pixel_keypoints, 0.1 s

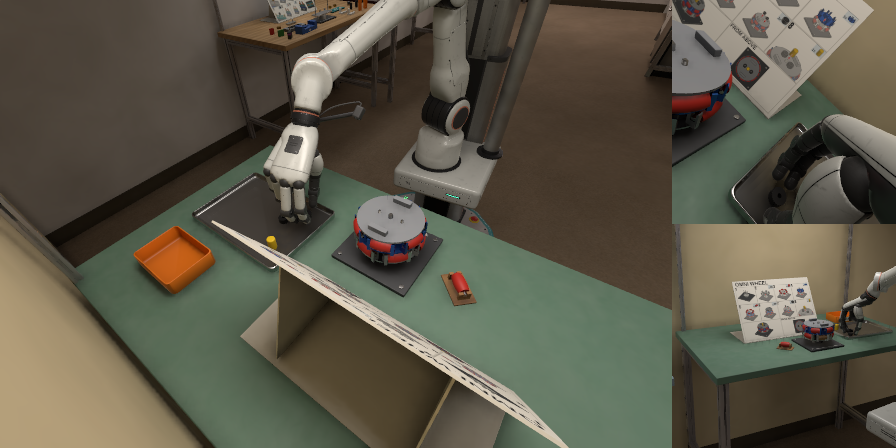R -70 -38 784, 6 70 71, -40 67 -63, 35, tips 21 39 176, 33 96 178, 9 95 177, -14 57 93, -31 56 84. Camera 555, -5 -71 -71

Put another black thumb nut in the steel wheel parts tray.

R463391458475448460464466465t500503500i500498500m500498500r500500500l501500499
